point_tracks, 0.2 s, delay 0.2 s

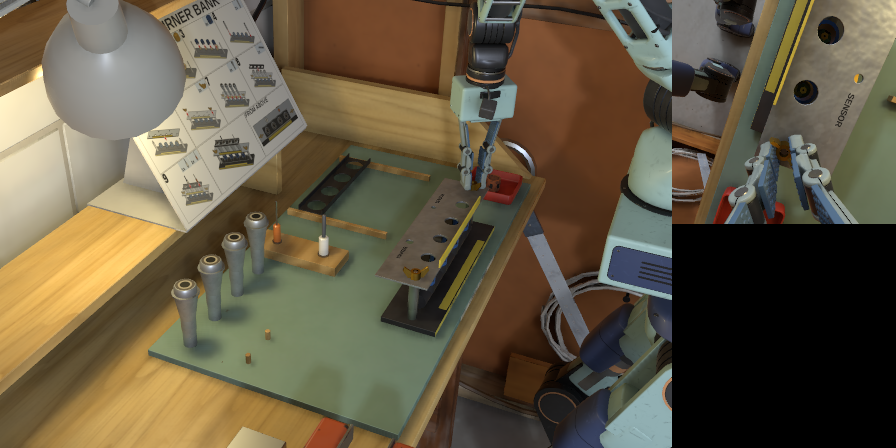R 245 -84 1482, -1 85 53, -98 9 -17, 14. Base. Camera 835, 2 -85 -53
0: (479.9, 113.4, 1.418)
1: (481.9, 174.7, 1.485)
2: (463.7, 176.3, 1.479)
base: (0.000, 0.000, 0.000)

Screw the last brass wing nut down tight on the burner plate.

0: (480.0, 112.3, 1.417)
1: (491.2, 172.9, 1.486)
2: (454.6, 176.1, 1.475)
